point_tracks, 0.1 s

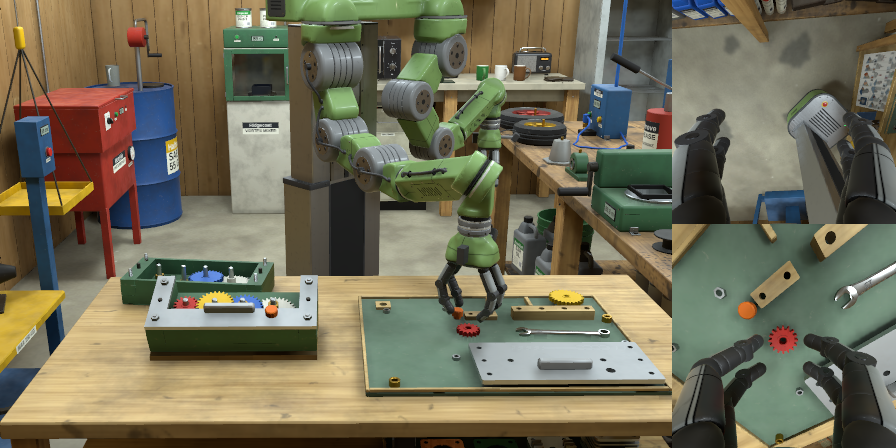R 251 156 1376, 1 95 31, 82 18 -55, 44, tips 19 -30 147, 18 30 147, -18 30 147, -18 -30 147. L 460 -145 2240, 0 95 31, -9 31 -95, 126, tips 18 74 147, 18 -74 147, -18 -74 147, -18 74 147. Base. Camera 1498, 0 -95 -31
0: (472.1, 246.2, 1.339)
1: (453.2, 302.3, 1.394)
2: (484.5, 310.4, 1.359)
3: (0.019, -0.030, 0.147)
4: (0.018, 0.030, 0.147)
5: (-0.018, 0.030, 0.147)
6: (-0.018, -0.030, 0.147)
10: (488.1, 136.6, 2.203)
11: (488.3, 181.5, 2.171)
12: (483.0, 169.6, 2.309)
13: (0.018, 0.074, 0.147)
14: (0.018, -0.074, 0.147)
15: (-0.018, -0.074, 0.147)
16: (-0.018, 0.074, 0.147)
base: (0.000, 0.000, 0.000)

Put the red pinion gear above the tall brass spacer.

0: (471.4, 254.6, 1.346)
1: (452.6, 310.0, 1.401)
2: (483.9, 318.4, 1.366)
5: (-0.018, 0.031, 0.147)
6: (-0.018, -0.031, 0.147)
10: (488.2, 136.7, 2.202)
11: (488.4, 181.6, 2.171)
12: (483.2, 169.7, 2.309)
